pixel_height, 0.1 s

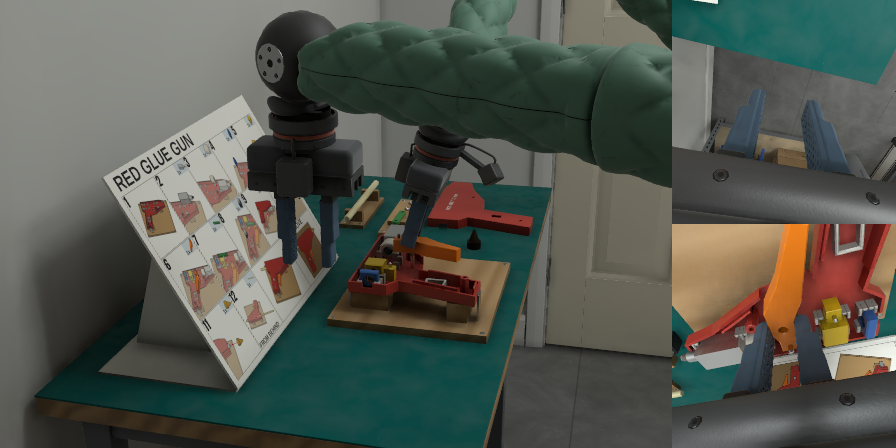R 93 499 1249, -26 96 8, -29 0 -96, 19. L -40 381 915, 0 100 0, 96 0 -28, 32. Base. Camera 594, -1 36 93, 100 3 0

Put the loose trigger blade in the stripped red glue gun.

R410236093501500500490 L308252213 B500500500
